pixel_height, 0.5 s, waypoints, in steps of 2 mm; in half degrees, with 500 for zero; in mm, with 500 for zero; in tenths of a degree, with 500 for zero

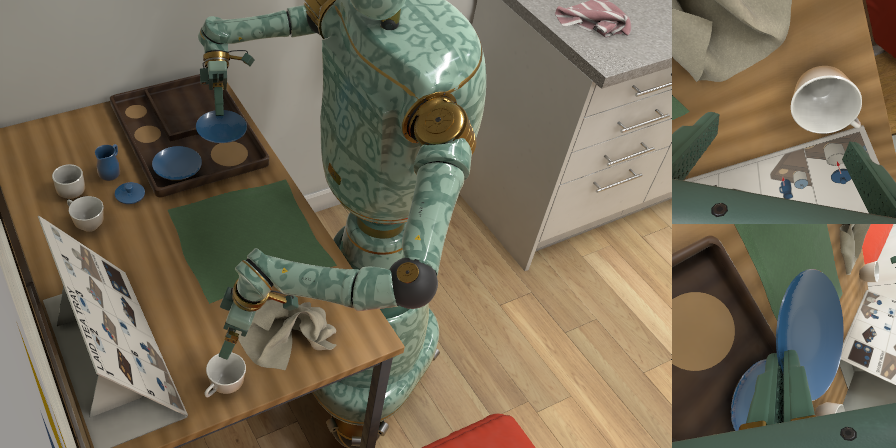R -217 1394 1684, 10 61 -79, 10 -79 -60, 3. L -123 1403 1001, -26 96 5, -21 0 -98, 110. Base. Camera 2301, 5 73 68, 100 -6 0

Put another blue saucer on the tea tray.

R225117426501491500497 L233329449500500500500 B500500500
